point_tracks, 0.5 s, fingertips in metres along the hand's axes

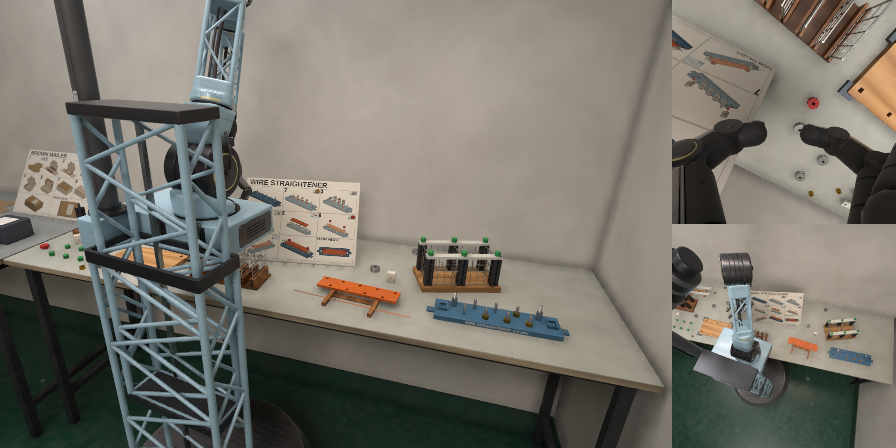R -379 -63 1425, -1 93 36, -96 9 -27, 34, tips 0 -30 158, 30 124 157, 0 27 160, -30 125 157. Base. Camera 653, 2 -93 -36
0: (224.1, 171.6, 1.382)
1: (235.1, 204.4, 1.433)
2: (219.3, 205.7, 1.418)
3 thumb: (0.000, -0.030, 0.158)
4 index: (0.030, 0.124, 0.157)
5 middle: (0.000, 0.027, 0.160)
6 ring: (-0.030, 0.125, 0.157)
base: (0.000, 0.000, 0.000)

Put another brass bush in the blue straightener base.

0: (184.2, 173.2, 1.355)
1: (196.3, 205.9, 1.412)
2: (180.1, 208.5, 1.385)
